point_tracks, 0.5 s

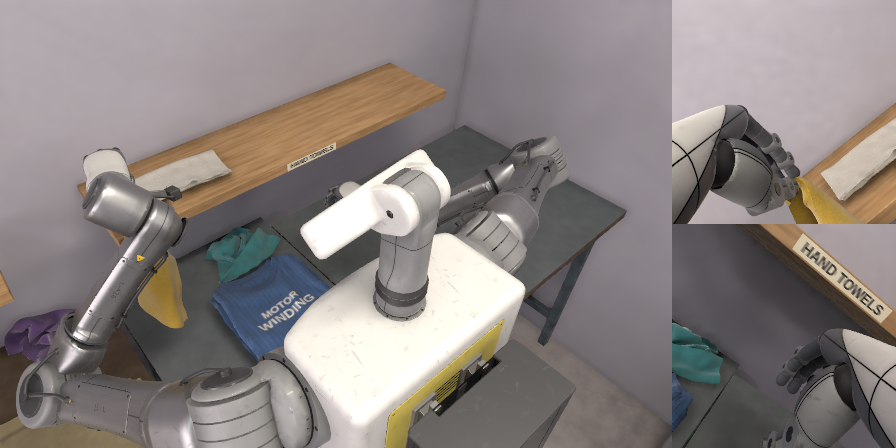R 7 -26 1415, -23 49 84, -59 -76 28, 51, tips 13 17 134, 25 85 135, 7 85 135, -11 85 132. L -401 -67 970, -25 31 92, 41 89 -19, 0, tips 18 -46 133, 26 -60 136, 7 -60 136, -11 -53 131. Base. Camera 1139, 0 -74 -67
0: (349.0, 189.4, 1.314)
1: (345.5, 223.4, 1.405)
2: (330.1, 203.6, 1.425)
3: (0.013, 0.017, 0.134)
4: (0.025, 0.085, 0.135)
5: (0.007, 0.085, 0.135)
6: (-0.011, 0.085, 0.132)
10: (110.3, 159.8, 0.860)
11: (121.7, 191.8, 0.968)
12: (118.1, 182.4, 0.972)
13: (0.018, -0.046, 0.133)
14: (0.026, -0.060, 0.136)
15: (0.007, -0.060, 0.136)
16: (-0.011, -0.053, 0.131)
base: (0.000, 0.000, 0.000)

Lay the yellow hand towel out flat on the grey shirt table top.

0: (352.8, 189.1, 1.316)
1: (348.7, 223.1, 1.407)
2: (333.3, 203.2, 1.427)
4: (0.025, 0.084, 0.135)
5: (0.007, 0.084, 0.135)
6: (-0.011, 0.086, 0.132)
10: (117.8, 156.9, 0.859)
11: (127.8, 189.3, 0.967)
12: (124.2, 179.8, 0.971)
13: (0.020, -0.065, 0.125)
14: (0.023, -0.045, 0.130)
15: (0.006, -0.052, 0.132)
16: (-0.011, -0.054, 0.131)
base: (-0.057, -0.101, 0.000)
